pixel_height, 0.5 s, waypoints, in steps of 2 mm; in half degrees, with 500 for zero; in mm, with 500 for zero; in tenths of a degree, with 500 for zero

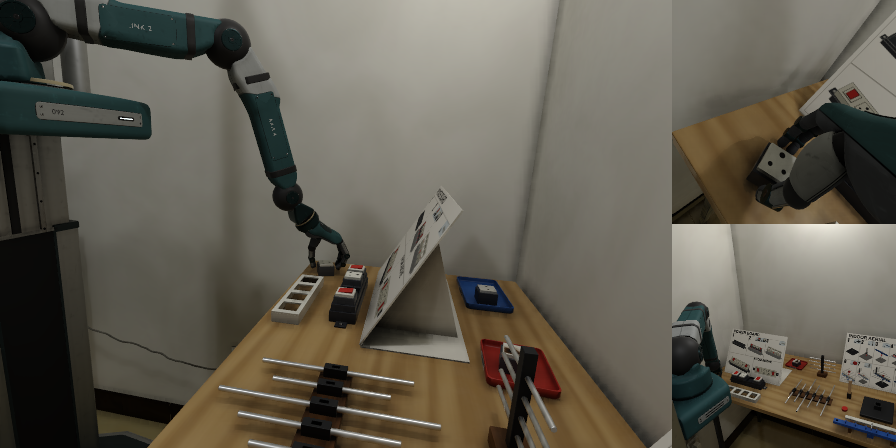R -13 324 991, -4 97 23, 99 0 17, 53, tips 15 13 125, 21 81 126, 4 81 125. Base. Camera 1115, 1 21 98, 100 -5 0

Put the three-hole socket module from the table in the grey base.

R325262396500500500472t500513500i500489500m500490500 B500500500
